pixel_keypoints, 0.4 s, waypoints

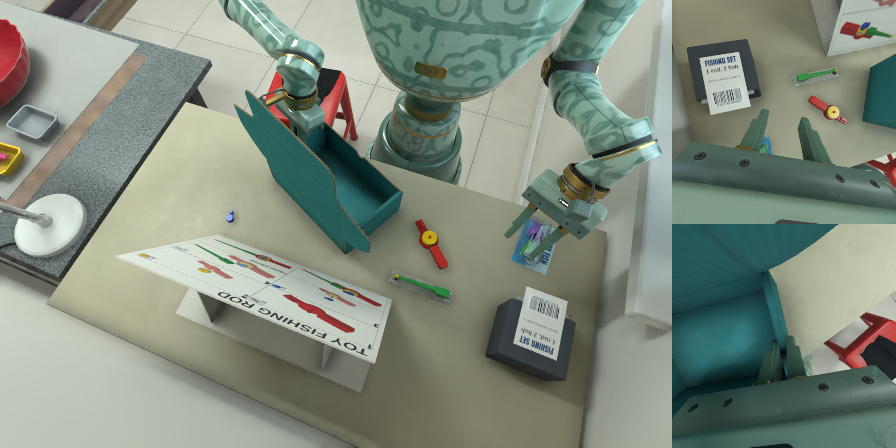R -86 -192 875, -10 51 86, -65 -68 33, 9. L 336 31 672, -33 67 66, -67 -66 34, 42. Base. Camera 1581, -4 -40 -92

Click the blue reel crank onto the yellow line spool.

R463315501469386496455365505 L736451500
